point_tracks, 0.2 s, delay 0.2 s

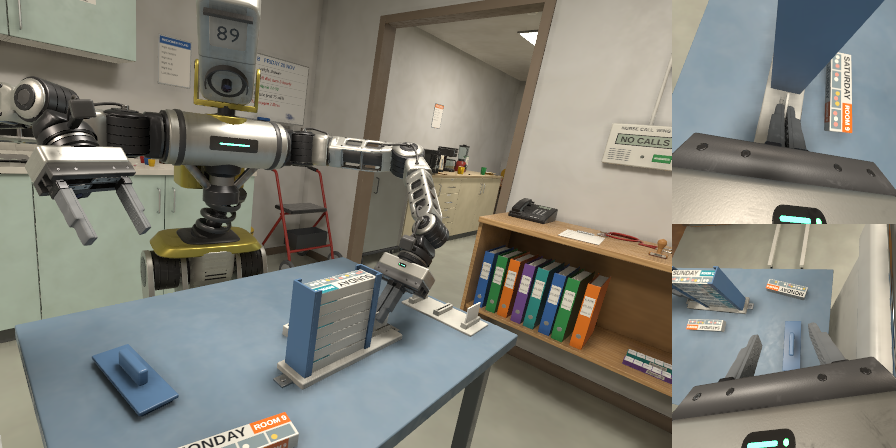R -297 7 503, 53 84 -11, -44 16 -88, 66. L 85 180 738, -55 79 -27, -69 -26 67, 2. Base. Camera 1232, 13 -96 -24
0: (75.3, 154.8, 0.517)
1: (143.6, 222.9, 0.541)
2: (81.9, 233.8, 0.465)
10: (408.6, 264.3, 0.770)
11: (374.0, 311.5, 0.745)
12: (382.5, 316.3, 0.730)
base: (0.000, 0.000, 0.000)

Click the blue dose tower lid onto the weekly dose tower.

0: (75.5, 156.0, 0.517)
1: (143.7, 224.0, 0.541)
2: (82.1, 235.1, 0.466)
10: (408.7, 263.9, 0.770)
11: (371.0, 309.5, 0.750)
12: (385.9, 317.6, 0.725)
